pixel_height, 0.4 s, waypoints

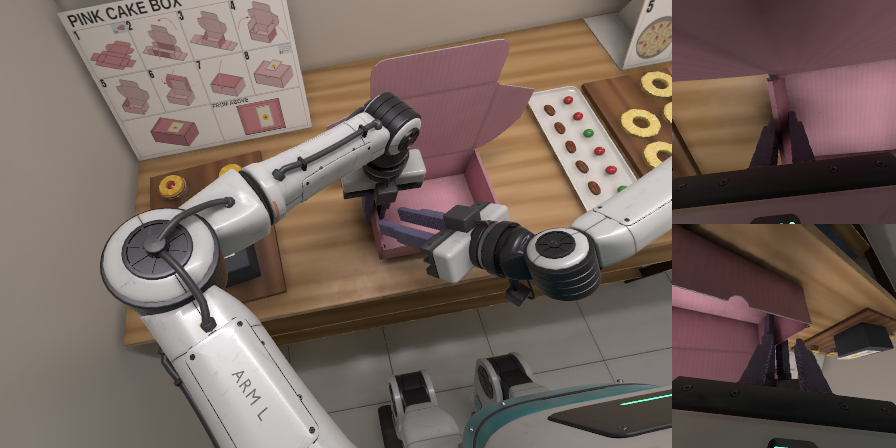R 64 523 231, -59 64 50, -76 -21 -62, 35. L 31 597 284, -5 100 -1, 99 5 16, 15. Base. Camera 627, -7 91 40, 100 8 0

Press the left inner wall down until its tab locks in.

R394219102499500499500 L371213029499500503494 B500500500
